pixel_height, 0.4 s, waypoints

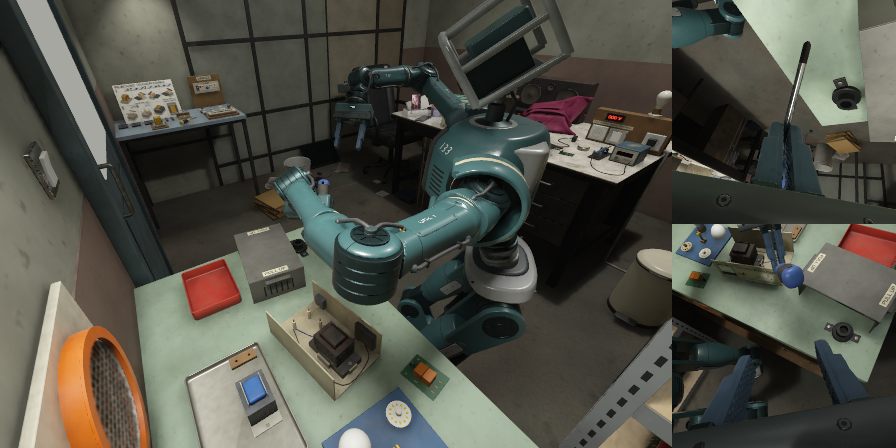R 25 322 900, -21 75 -62, -94 0 33, 57. L -57 458 688, 19 81 55, -98 10 19, 5. Base. Camera 662, -2 56 83, 100 3 0

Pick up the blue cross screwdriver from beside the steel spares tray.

R347144340 L333200216520514505495 B500500500
